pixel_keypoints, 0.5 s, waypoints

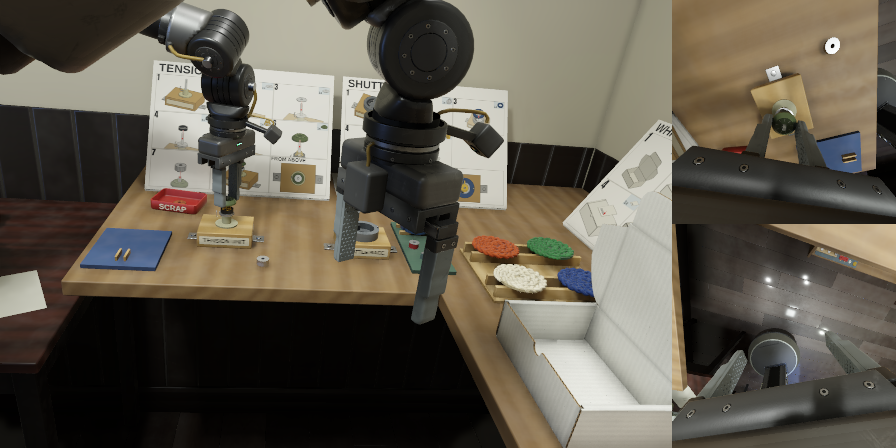R 43 49 494, -10 90 41, 56 39 -73, 110. L -203 -51 969, -10 90 42, -42 34 -84, 33. Camera 462, 10 -90 -41

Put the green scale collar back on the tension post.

R563395499 L392368501380469496400454506
